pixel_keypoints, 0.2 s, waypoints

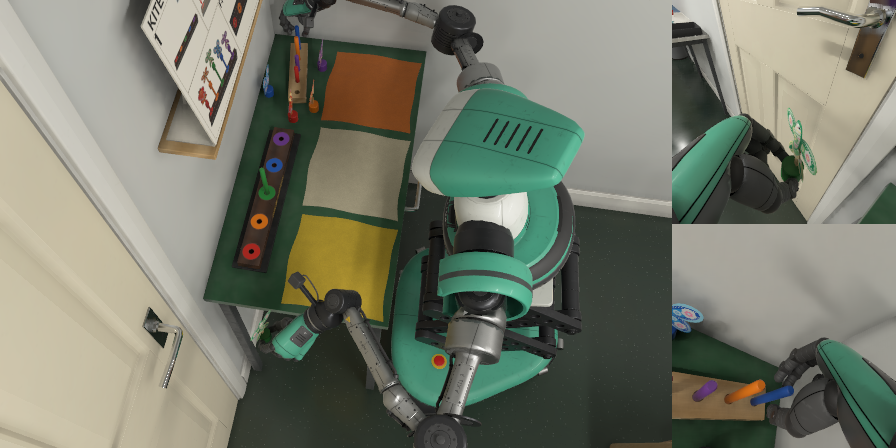R -109 -548 1879, 3 39 92, -92 -35 18, 26, tips 15 26 125, 23 68 125, 7 68 125, -10 40 66, -22 39 59. L -150 246 1457, -53 9 85, 49 -78 39, 10, tips 14 -30 124, 15 -65 125, 6 -45 62, -10 -43 56, -22 -42 51. Base. Camera 2293, -2 -45 -89

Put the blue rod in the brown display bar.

R457169503469218502452210503t500500500i500500500m500500501r500500500l500500500 L457669500434658499430671501t502489497i502513496m500500500r500500500l500500500 B500500500
